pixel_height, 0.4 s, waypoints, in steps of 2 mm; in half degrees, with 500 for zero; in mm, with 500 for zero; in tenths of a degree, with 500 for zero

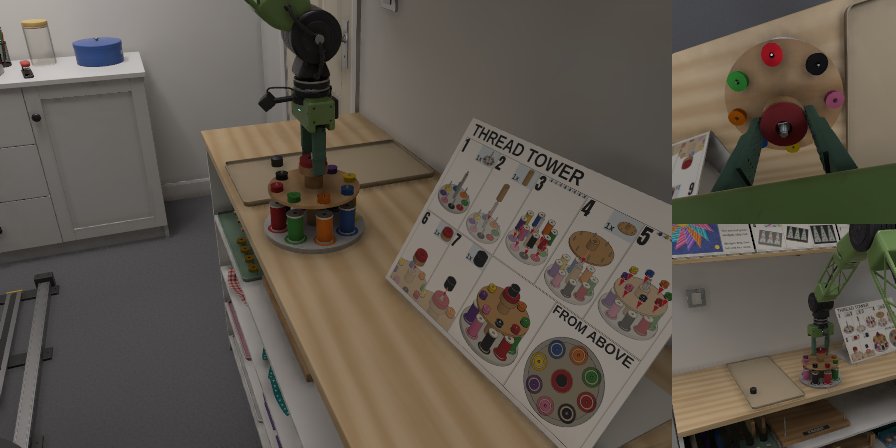R -43 417 982, 0 100 0, -35 0 94, 53. Base. Camera 1369, 0 48 88, 100 0 0

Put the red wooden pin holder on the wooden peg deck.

R312166476500500500514 B500500500
